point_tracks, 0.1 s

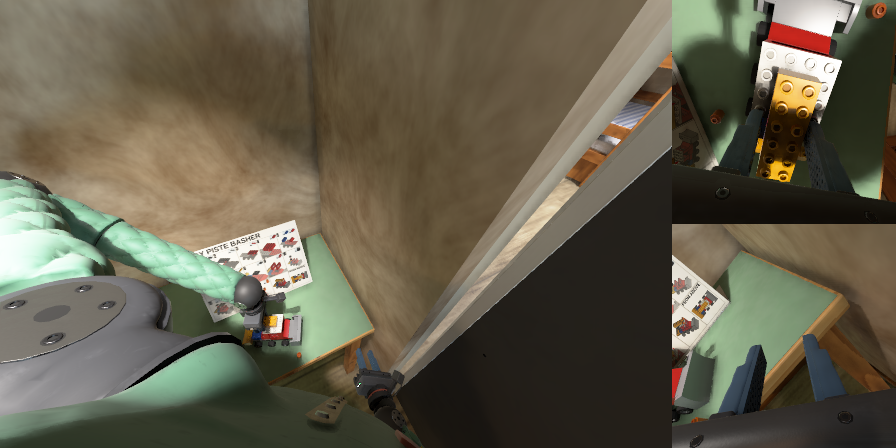R 96 436 751, -18 -37 91, 89 33 31, 35. L -254 339 780, 0 71 71, 5 71 -70, 38. Base. Head 25 45. Camera 915, 0 -70 -71
0: (376.4, 390.8, 0.641)
1: (356.7, 352.0, 0.742)
2: (370.6, 354.4, 0.759)
10: (253.3, 305.0, 0.695)
11: (260.6, 329.1, 0.759)
12: (263.6, 312.1, 0.800)
base: (0.000, 0.000, 0.000)
head: (0.437, 0.786)

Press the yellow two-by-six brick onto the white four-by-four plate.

0: (376.4, 390.8, 0.641)
1: (356.8, 352.0, 0.742)
2: (370.6, 354.4, 0.759)
10: (252.0, 302.8, 0.683)
11: (259.5, 327.5, 0.747)
12: (262.6, 310.3, 0.788)
head: (0.434, 0.785)
